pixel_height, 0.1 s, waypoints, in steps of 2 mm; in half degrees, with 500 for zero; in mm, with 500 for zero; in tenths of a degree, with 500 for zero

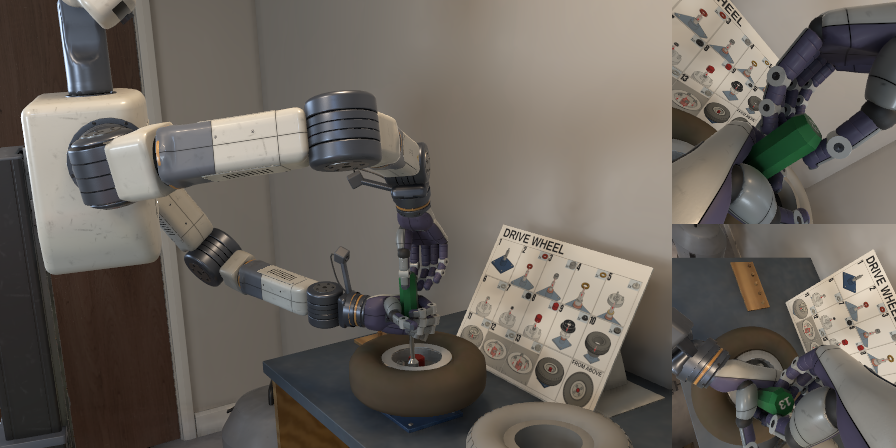R 105 455 1407, -15 94 -31, 42 34 84, 24, tips 16 27 124, 21 69 125, 4 64 124, -12 61 122, -28 64 109. L 135 510 1354, 47 3 -88, -88 -6 -47, 11, tips 15 -7 124, 20 -32 83, 6 -34 82, -9 -30 79, -18 -32 71. Base. Camera 1562, -1 24 97, 100 6 0

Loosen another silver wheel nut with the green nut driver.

R409282553500417500485t500518495i500486497m501494498r500500500 L430320526500500500499t498500500i500500500m500500500r500500499l500500500 B500500500
